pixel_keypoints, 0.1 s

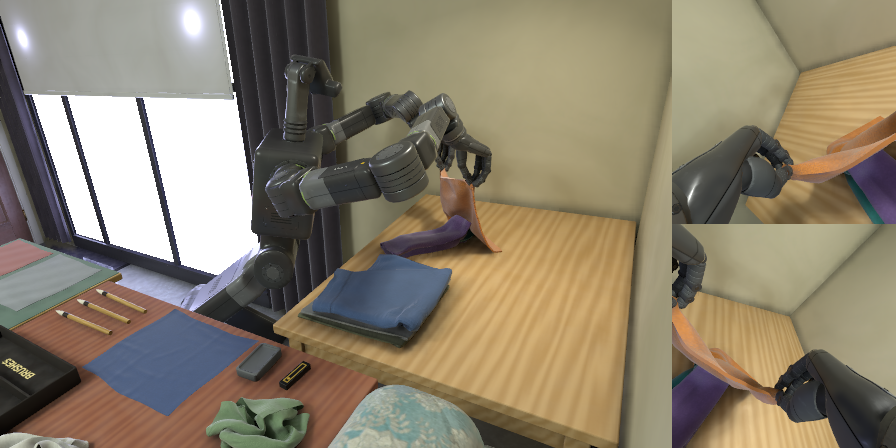R 361 -114 1232, 8 93 35, 96 -17 22, 0, tips 16 46 122, 22 57 127, 4 51 124, -12 48 121, -27 49 109. L 330 -178 1440, 7 92 39, -97 16 -19, 0, tips 17 -47 121, 22 -59 126, 5 -53 125, -12 -48 122, -27 -50 110. Base. Camera 1413, -7 -92 -40

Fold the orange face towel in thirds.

R635365498631433498638431498t502513494i498485495m501496498r500500500l500500500 L607351500603409500609408500t504468480i498527487m500511494r500499500l500500500 B500500500
